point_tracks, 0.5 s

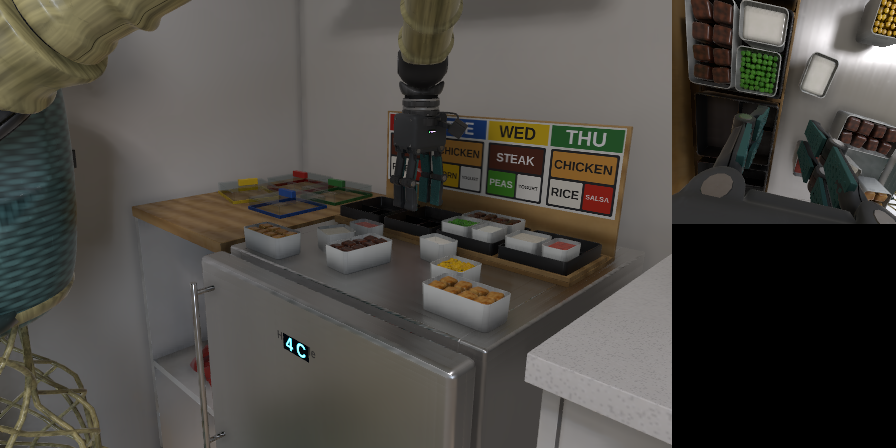R 147 -50 976, 1 96 28, -81 17 -56, 50. Base. Camera 315, -1 -96 -27
0: (419.2, 127.9, 0.942)
1: (430.9, 192.5, 0.996)
2: (402.7, 198.2, 0.956)
base: (0.000, 0.000, 0.000)

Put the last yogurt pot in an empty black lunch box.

0: (439.2, 137.7, 0.874)
1: (451.2, 206.9, 0.926)
2: (420.5, 213.1, 0.889)
